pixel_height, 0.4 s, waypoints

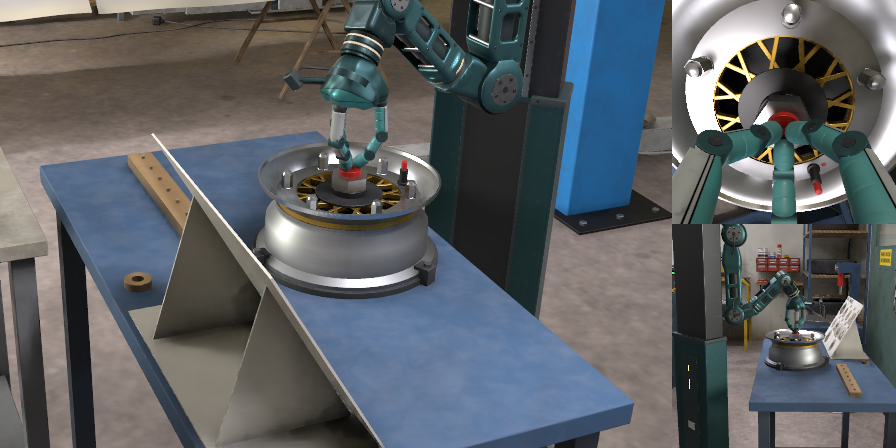R 51 652 1568, 0 100 0, 52 0 86, 5, tips 0 -11 152, 9 5 152, -9 5 152. Base. Camera 813, 2 44 90, 100 -4 0

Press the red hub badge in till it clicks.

R349163152500500500503t500500500i502501501m499500501 B500500500
